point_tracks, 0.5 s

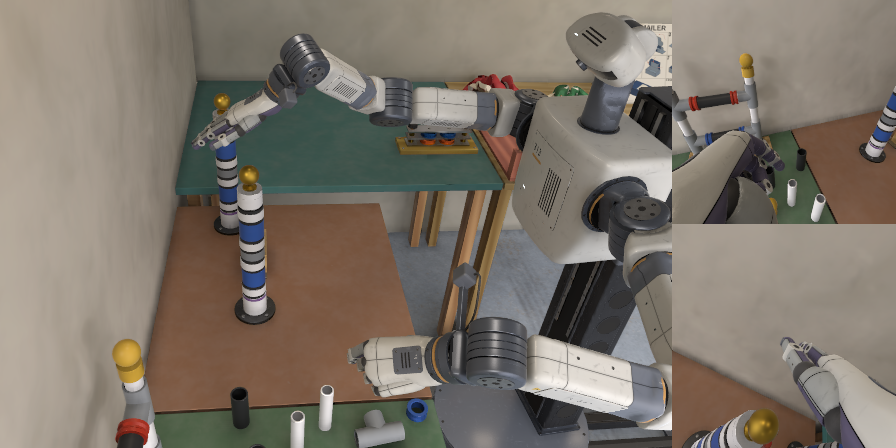R -171 -131 1136, -6 79 60, -100 -7 0, 30, tips 58 102 75, 27 143 97, 4 151 105, -18 141 102, -42 120 88. L 66 200 873, -11 30 95, 99 -2 12, 43, tips 15 -7 124, 15 -87 125, 6 -43 74, -10 -40 66, -21 -39 59. Camera 1015, 5 -79 -61
0: (244.9, 98.4, 1.064)
1: (259.7, 156.4, 1.137)
2: (234.2, 154.4, 1.136)
3: (0.058, 0.102, 0.075)
4: (0.027, 0.143, 0.097)
5: (0.004, 0.151, 0.105)
6: (-0.018, 0.141, 0.102)
7: (-0.042, 0.120, 0.088)
10: (395.9, 349.3, 0.759)
11: (400.1, 355.6, 0.877)
12: (358.5, 357.5, 0.870)
13: (0.015, -0.007, 0.124)
14: (0.015, -0.087, 0.125)
15: (0.006, -0.043, 0.074)
16: (-0.010, -0.040, 0.066)
17: (-0.021, -0.039, 0.059)

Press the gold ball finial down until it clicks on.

0: (249.8, 111.9, 1.076)
1: (252.4, 168.5, 1.150)
2: (227.3, 162.5, 1.144)
3: (0.055, 0.104, 0.074)
4: (0.027, 0.144, 0.097)
5: (0.004, 0.153, 0.102)
6: (-0.017, 0.145, 0.097)
7: (-0.040, 0.122, 0.086)
16: (-0.010, -0.040, 0.065)
17: (-0.021, -0.040, 0.059)
